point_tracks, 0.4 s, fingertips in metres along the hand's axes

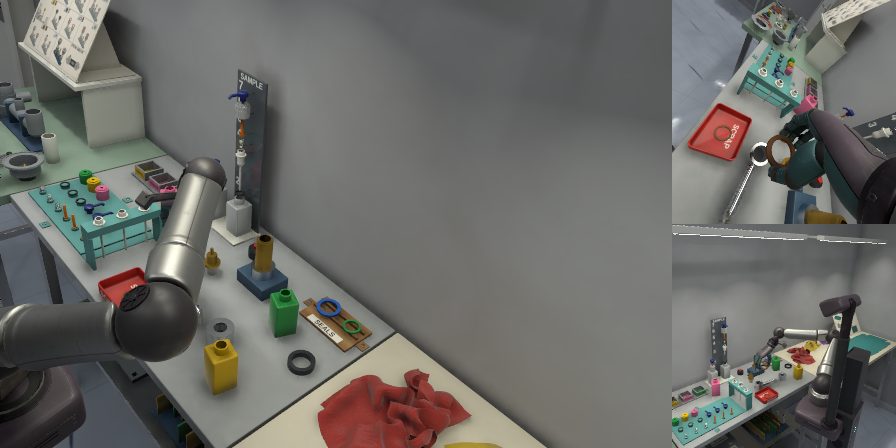R -341 30 1136, -13 82 56, -57 -53 63, 49, tips 16 15 124, 21 80 126, 3 79 126, -12 73 121, -28 74 109. Base. Camera 857, 13 -82 -55
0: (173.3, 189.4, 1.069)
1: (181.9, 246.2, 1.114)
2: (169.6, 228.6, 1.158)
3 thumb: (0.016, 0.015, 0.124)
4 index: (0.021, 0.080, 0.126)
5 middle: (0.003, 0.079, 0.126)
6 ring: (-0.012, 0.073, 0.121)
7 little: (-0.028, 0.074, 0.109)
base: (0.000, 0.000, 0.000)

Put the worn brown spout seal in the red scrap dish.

0: (139.6, 205.6, 1.065)
1: (152.2, 258.4, 1.121)
2: (135.1, 247.4, 1.143)
3 thumb: (0.017, 0.046, 0.116)
4 index: (0.020, 0.060, 0.122)
5 middle: (0.004, 0.067, 0.123)
6 ring: (-0.012, 0.072, 0.121)
